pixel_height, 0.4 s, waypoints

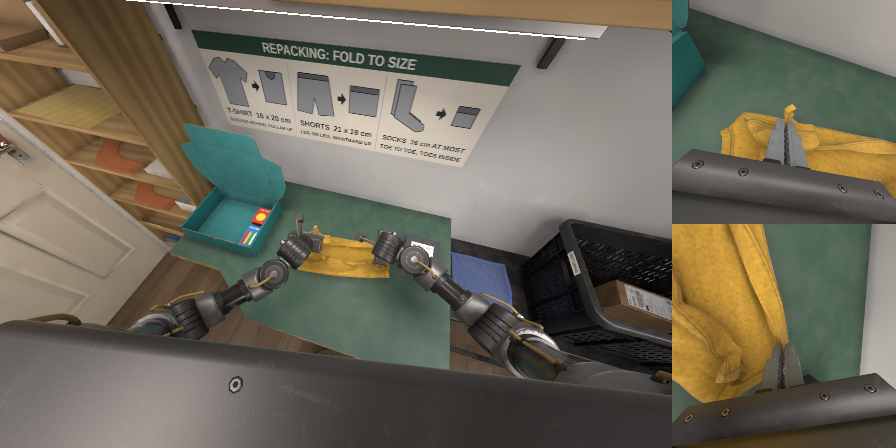R 166 731 413, 10 87 49, 18 -50 85, 4. L -85 696 449, 15 67 72, 98 0 -20, 3. Base. Head 6 54. Camera 768, 0 81 58, 100 0 0

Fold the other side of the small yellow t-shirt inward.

R379248034504500499501 L311239062503500500497 B500500500 E501500
